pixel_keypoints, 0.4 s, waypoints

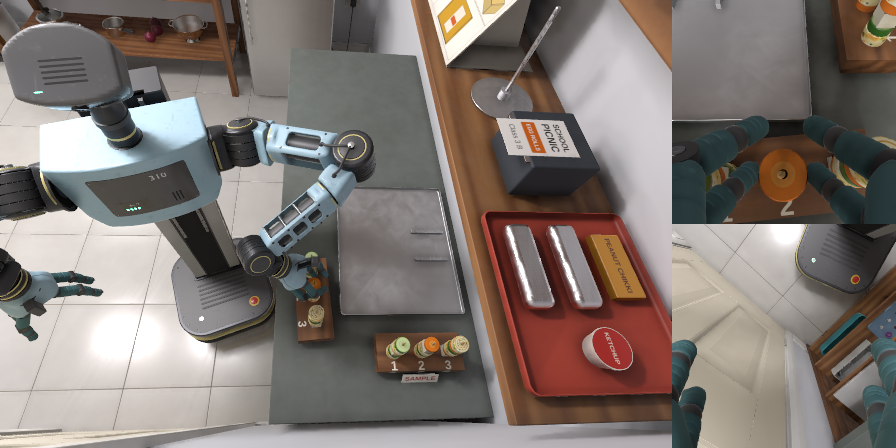R -569 171 716, -8 48 87, 71 -58 39, 112, tips 19 -66 131, 19 66 131, -19 66 131, -19 -66 131. L -45 152 901, 58 39 72, 1 88 -48, 22, tips 19 20 130, 19 -18 130, -19 -24 131, -19 23 131. Base. Camera 1027, 8 -48 -87

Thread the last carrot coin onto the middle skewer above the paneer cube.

R185594500192655500257591500i500500500m500500500r500500500 L451565501482607491482565510t500520501i500479501m500485500r500516500 B500500500
